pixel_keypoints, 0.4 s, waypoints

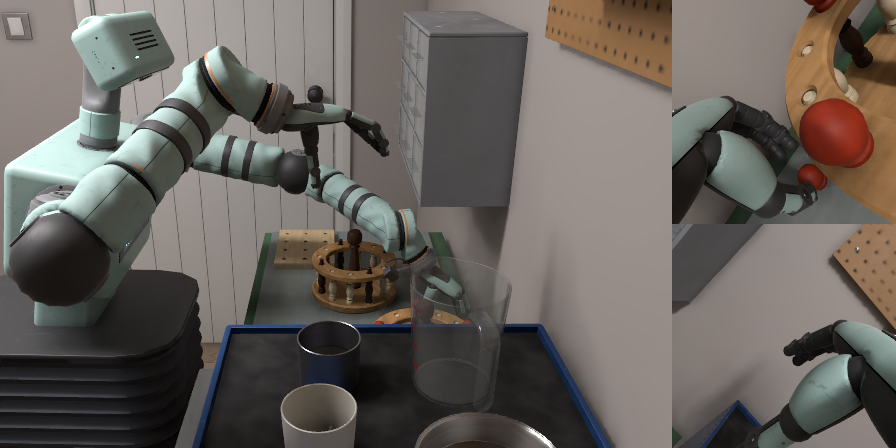R 16 -81 872, 43 80 43, 89 -46 -2, 81, tips 13 -10 103, 18 89 104, 3 90 105. L 207 188 1236, 0 92 39, -97 -9 22, 32, tips 13 -17 104, 20 -62 106, 5 -62 105. Base. Camera 710, 0 -92 -39

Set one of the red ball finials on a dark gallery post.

R472293500t500500500i500500500m500500500 L610561500594642502618648499t500500500i500500500m500500500 B500500500
